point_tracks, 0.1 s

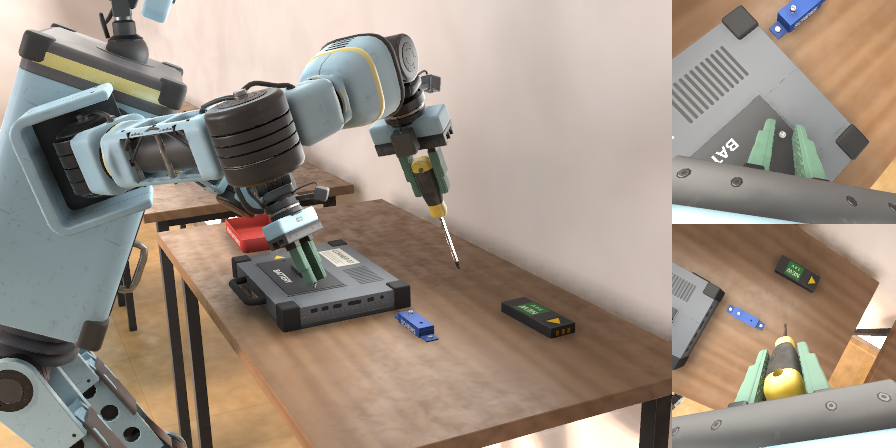R 146 -59 1259, 35 83 44, 87 -11 -48, 33. L -40 96 1529, 42 91 0, -55 25 -80, 22. Base. Camera 584, -5 -96 -28
0: (405.5, 115.5, 1.207)
1: (414.2, 187.0, 1.272)
2: (446.0, 182.4, 1.246)
10: (286.5, 216.0, 1.529)
11: (307.0, 277.9, 1.512)
12: (319.8, 271.2, 1.546)
base: (0.000, 0.000, 0.000)

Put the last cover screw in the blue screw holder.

0: (405.4, 115.3, 1.207)
1: (423.9, 185.5, 1.264)
2: (436.0, 183.7, 1.254)
10: (286.8, 218.6, 1.530)
11: (307.3, 280.5, 1.513)
12: (320.1, 273.7, 1.546)
